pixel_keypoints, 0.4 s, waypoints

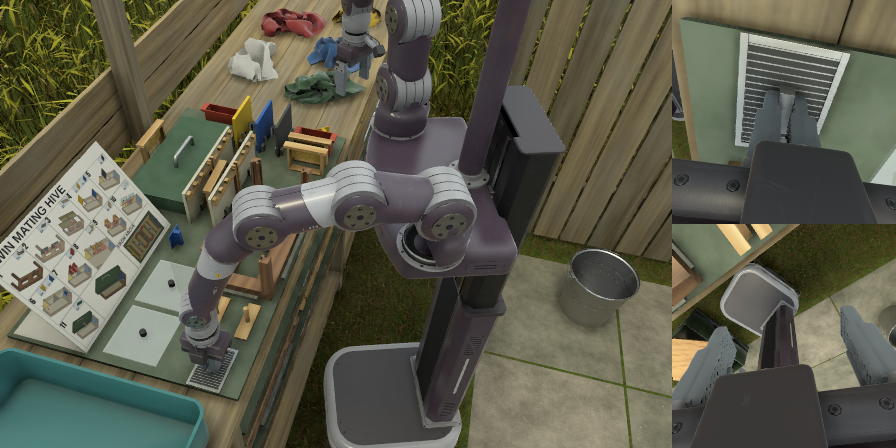R 45 -386 1488, -3 68 73, 62 -57 55, 94. L -279 316 1230, -3 69 73, -96 -22 17, 11. Base. Camera 1151, 3 -68 -73

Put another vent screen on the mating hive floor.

R518227500 L366655483371698483378701485 B500500500
